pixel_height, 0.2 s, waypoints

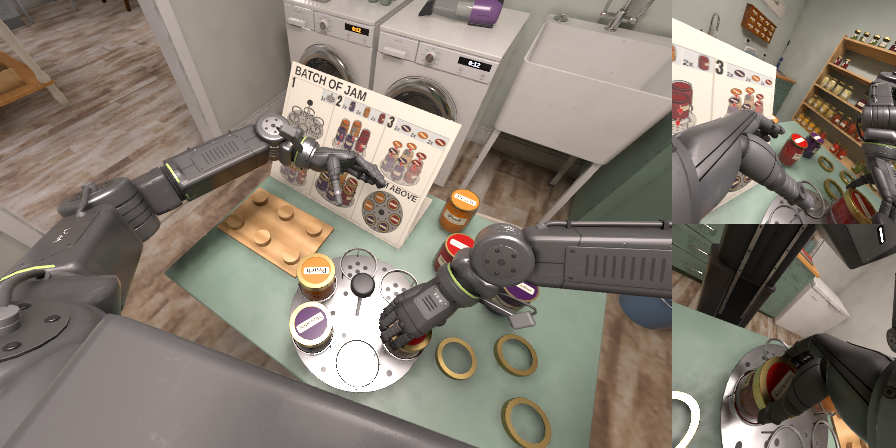R 124 494 124, -3 100 1, -89 -3 -45, 65, tips 12 -2 105, 18 75 106, 3 77 106, -10 74 103, -23 74 92. L 48 410 362, 49 35 -80, -86 1 -52, 81, tips 12 11 103, 18 -85 105, 3 -89 106, -11 -91 102, -23 -88 86. Base. Camera 601, 0 82 57, 100 0 0

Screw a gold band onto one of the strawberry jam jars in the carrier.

R409331106500499500499t500499500i500501500m500501500r500501500l500500500 L360189191t500500500i500496499m500500500r500500500l499500500 B500500500
